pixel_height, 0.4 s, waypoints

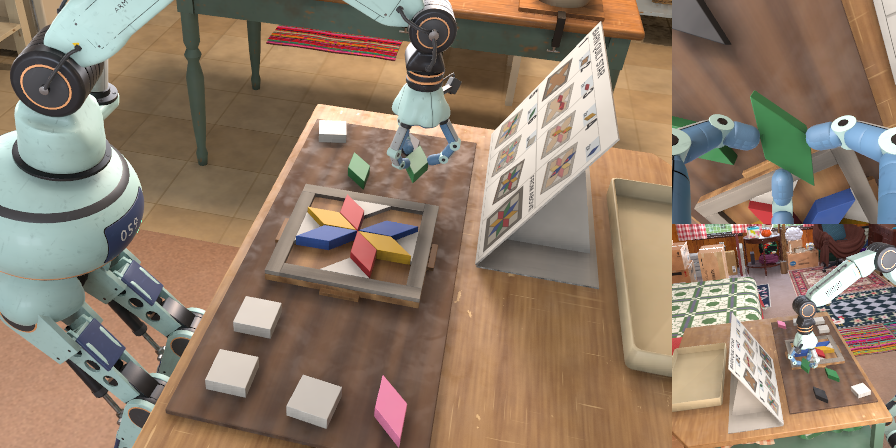R 163 677 1048, 1 100 0, 30 0 -95, 40, tips 0 -30 133, 25 13 133, -23 12 132. Base. Camera 750, 2 62 79, 100 -4 0

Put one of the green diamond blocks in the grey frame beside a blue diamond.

R383192070500536501485t500503499i492496496m506500498 B500500500
